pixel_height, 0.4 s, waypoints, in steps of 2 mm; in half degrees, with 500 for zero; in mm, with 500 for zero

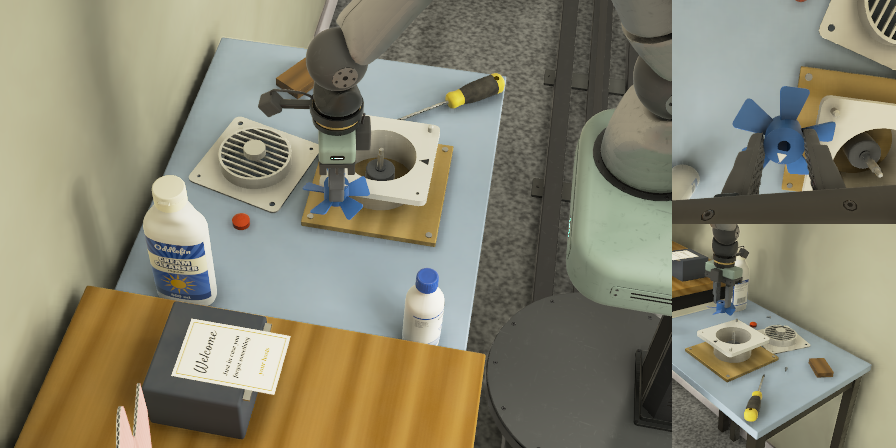R 3 1069 971, 0 100 0, -2 0 100, 33. Camera 1932, 0 77 64, 100 0 0

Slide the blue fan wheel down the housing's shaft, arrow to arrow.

R379129432501489500467
